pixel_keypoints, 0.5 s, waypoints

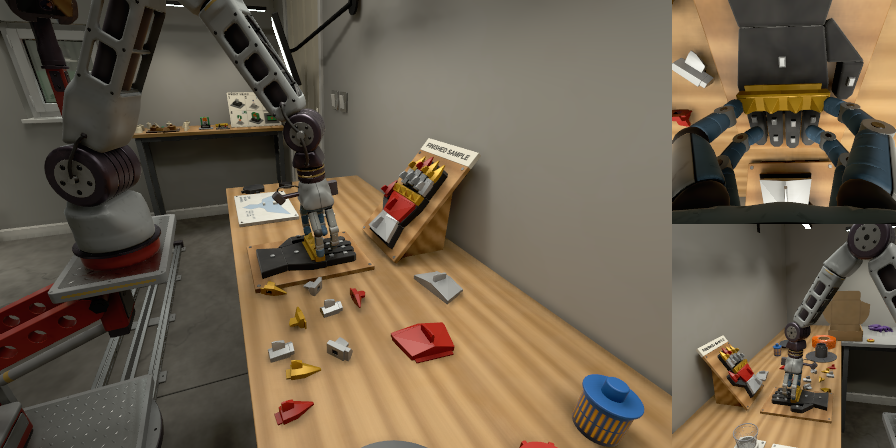R -35 35 752, 10 88 46, -33 -40 85, 87, tips 18 -52 146, 18 51 145, -18 34 146, -18 -34 146. Base. Camera 409, 0 -91 -43

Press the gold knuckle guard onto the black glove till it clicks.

R477462512490544521479518503t500505501i500491501m500505500r500495501 B500500500
